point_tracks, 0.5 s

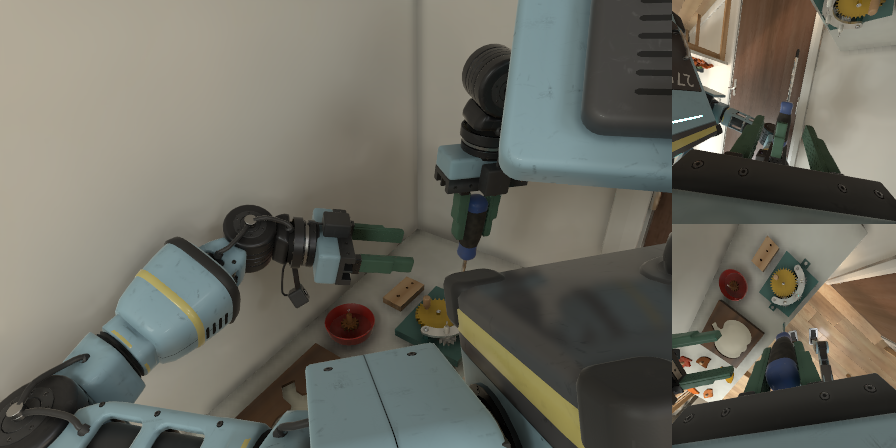R 190 5 701, 0 83 56, 98 -12 18, 29. L 88 36 703, 98 7 17, -10 -58 81, 54. Base. Camera 695, -9 -82 -56
0: (484.8, 148.1, 0.635)
1: (454.0, 228.5, 0.697)
2: (486.6, 224.4, 0.706)
10: (313.3, 242.6, 0.682)
11: (392.8, 232.6, 0.733)
12: (403.4, 265.7, 0.673)
base: (0.000, 0.000, 0.000)

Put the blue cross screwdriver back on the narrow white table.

0: (484.6, 148.0, 0.634)
1: (463.6, 227.3, 0.699)
2: (477.1, 225.5, 0.703)
10: (352.9, 238.7, 0.688)
11: (430.1, 218.7, 0.732)
12: (445.8, 248.8, 0.671)
